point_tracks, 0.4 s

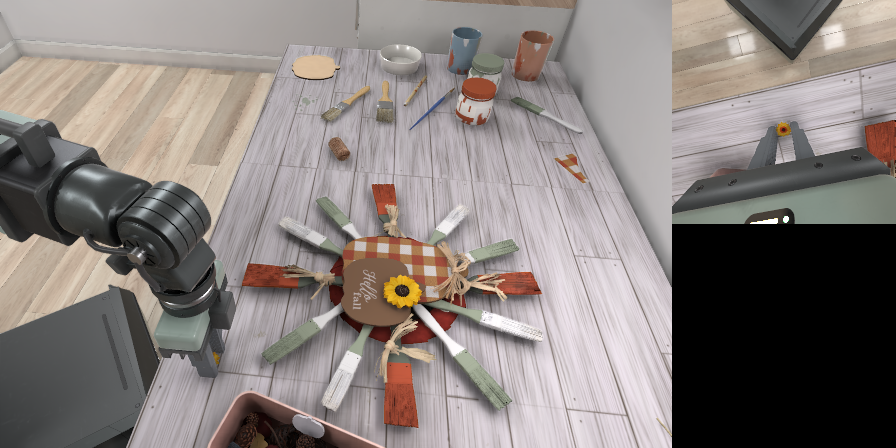R -169 180 625, -2 70 72, 9 -71 70, 24. Camera 1350, 2 -70 -72
0: (192.7, 305.5, 0.539)
1: (205.5, 371.5, 0.610)
2: (214.7, 341.6, 0.641)

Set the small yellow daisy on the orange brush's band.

0: (190.9, 300.3, 0.532)
1: (204.4, 366.7, 0.603)
2: (213.2, 338.6, 0.632)
